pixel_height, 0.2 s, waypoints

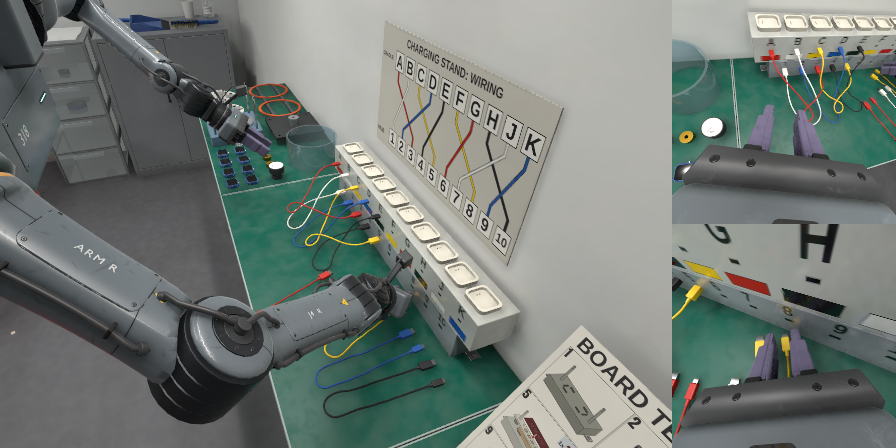R 146 682 623, 45 64 62, 81 0 -59, 21. L -190 527 1011, 77 64 1, 1 0 -100, 30. Base. Camera 713, 0 61 79, 100 -1 0

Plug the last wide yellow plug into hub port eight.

R400297020500500500500 L264147187500500500500 B500500500
